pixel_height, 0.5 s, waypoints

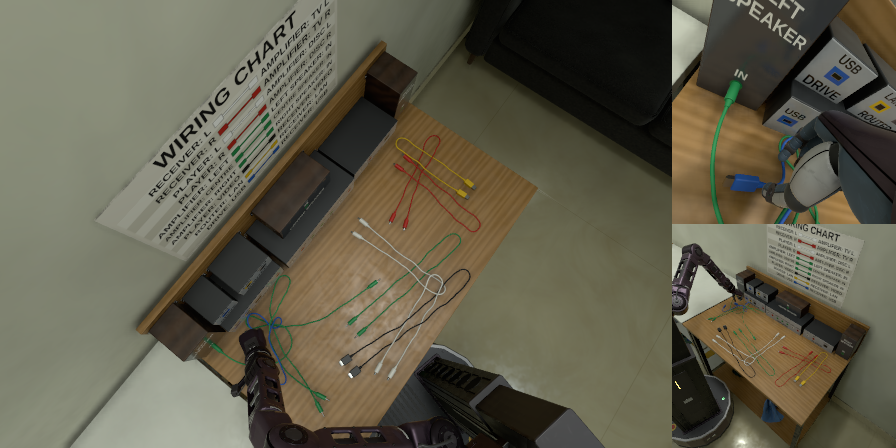R -230 1189 -46, 2 99 -10, -52 9 85, 15, tips 12 20 104, 13 59 105, 5 36 62, -8 34 55, -18 33 50. Base. Camera 1240, 0 97 24, 100 0 0

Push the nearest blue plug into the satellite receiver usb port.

R257341057484481532499t500500500i500499500m500500500r500500500l500500500 B500500500
